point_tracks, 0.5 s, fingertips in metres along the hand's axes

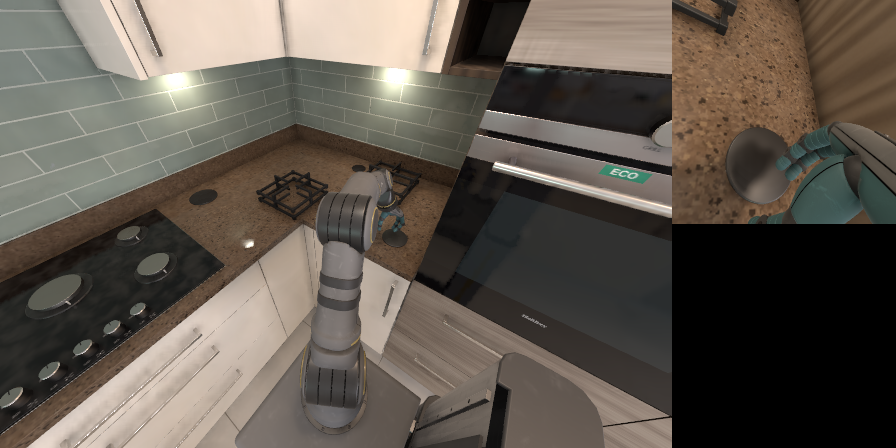R 181 13 790, -20 75 63, 95 -1 31, 45, tips 13 10 104, 18 68 105, 4 68 105. Base. Head -54 43. Camera 619, 0 -73 -68
0: (399.2, 198.9, 0.714)
1: (377.9, 226.8, 0.780)
2: (394.2, 226.5, 0.801)
3 thumb: (0.013, 0.010, 0.104)
4 index: (0.018, 0.068, 0.105)
5 middle: (0.004, 0.068, 0.105)
base: (0.000, 0.000, 0.000)
head: (-0.940, 0.750)

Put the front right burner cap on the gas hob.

0: (418.1, 198.3, 0.724)
1: (393.8, 222.2, 0.803)
2: (411.2, 226.2, 0.808)
